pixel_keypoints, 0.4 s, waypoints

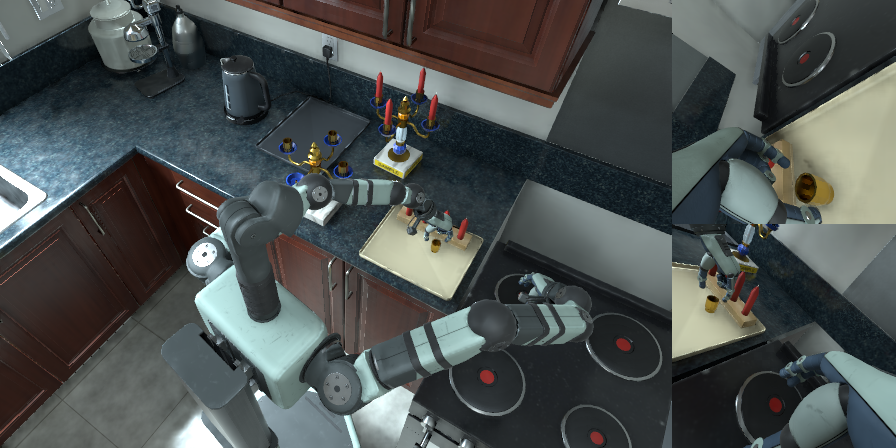R 480 185 1198, -23 55 80, 29 -75 59, 74, tips 12 -4 104, 20 83 105, 5 83 105, -8 34 55. L 308 45 1423, 1 62 79, -100 -4 5, 31, tips 13 -8 105, 13 -66 105, 5 -36 63, -8 -34 55. Base. Camera 1212, -1 -62 -78

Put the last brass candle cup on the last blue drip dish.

R714574500685632498686582502t500499500i500499500m500500500r500500500 L606494519593529517605530518t500496500i500500500m500500499r500500501 B500500500
